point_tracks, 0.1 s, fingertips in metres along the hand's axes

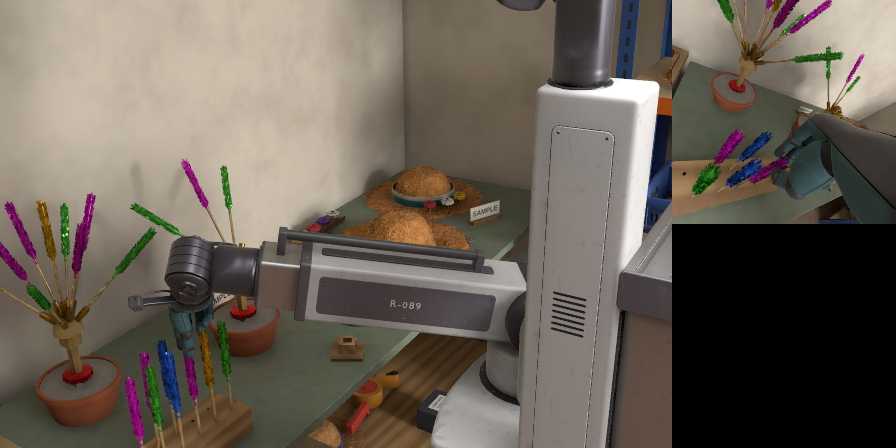R -253 208 1320, 5 92 39, -31 -36 88, 11, tips 15 35 122, 24 64 123, 7 58 123, -9 32 78, -18 32 70. Base. Camera 1696, -5 -92 -40
0: (176.8, 282.5, 1.273)
1: (187.3, 349.9, 1.306)
2: (184.8, 340.8, 1.333)
3 thumb: (0.015, 0.035, 0.122)
4 index: (0.024, 0.064, 0.123)
5 middle: (0.007, 0.058, 0.123)
6 ring: (-0.009, 0.032, 0.078)
7 little: (-0.018, 0.032, 0.070)
base: (0.000, 0.000, 0.000)

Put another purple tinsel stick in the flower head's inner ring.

0: (176.8, 282.7, 1.273)
1: (186.9, 348.4, 1.311)
2: (185.2, 342.5, 1.329)
3 thumb: (0.016, 0.042, 0.119)
4 index: (0.023, 0.059, 0.122)
5 middle: (0.006, 0.055, 0.121)
6 ring: (-0.009, 0.031, 0.074)
7 little: (-0.017, 0.031, 0.067)
